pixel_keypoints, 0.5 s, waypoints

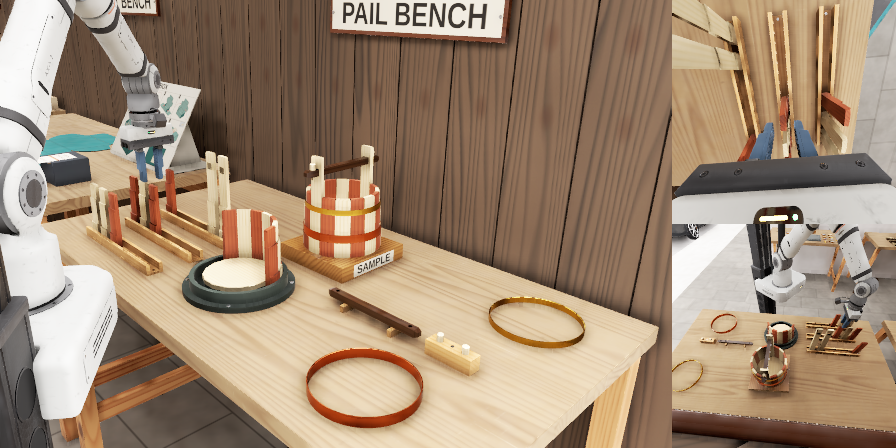R -439 -116 1408, -1 94 35, -73 24 -64, 29. Base. Camera 547, 1 -94 -35

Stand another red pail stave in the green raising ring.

R313375510327446509308452510 B500500500
